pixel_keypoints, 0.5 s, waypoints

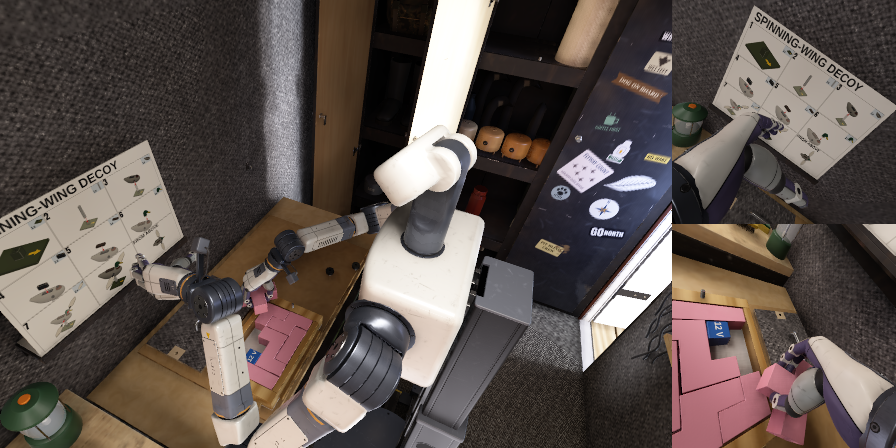R -241 238 1174, -7 76 65, -93 18 -31, 35, tips 14 20 124, 24 70 125, 6 70 125, -10 43 56, -22 42 51. L -371 73 834, -28 -33 90, 96 -10 26, 96, tips 15 12 123, 21 -106 124, 4 -106 125, -13 -107 122, -28 -104 102. Base. Camera 1841, 7 -76 -65

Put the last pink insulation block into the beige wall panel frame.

R419604452427635460417648451t501517496i499491498m500493498r500500500l501499501 L325585500
